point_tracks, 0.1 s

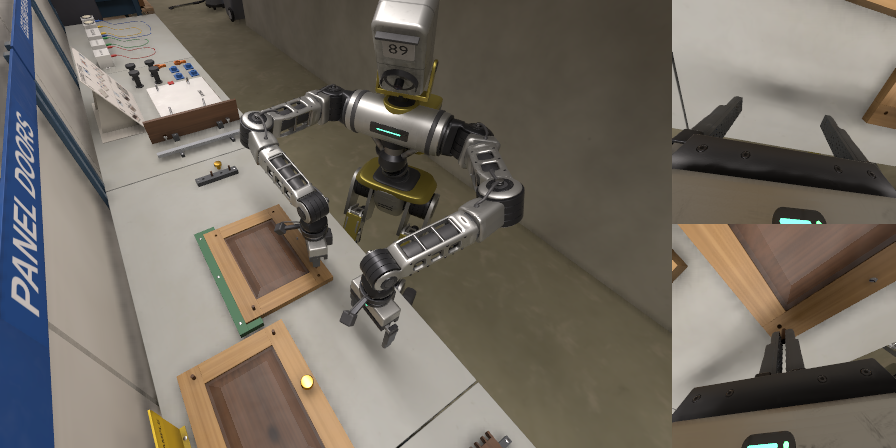R -56 102 919, -1 68 74, -22 -72 66, 6. L 80 226 763, -1 68 73, -54 -62 57, 110. Base. Camera 825, 1 -68 -73
0: (313.2, 231.5, 0.831)
1: (315.7, 263.5, 0.910)
2: (314.0, 255.9, 0.928)
10: (374.5, 293.3, 0.675)
11: (353.3, 299.3, 0.800)
12: (387.1, 343.5, 0.726)
base: (0.000, 0.000, 0.000)

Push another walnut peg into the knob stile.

0: (315.5, 233.7, 0.827)
1: (317.5, 265.0, 0.908)
2: (316.2, 259.1, 0.922)
10: (374.6, 293.3, 0.675)
11: (353.3, 299.3, 0.800)
12: (387.1, 343.5, 0.726)
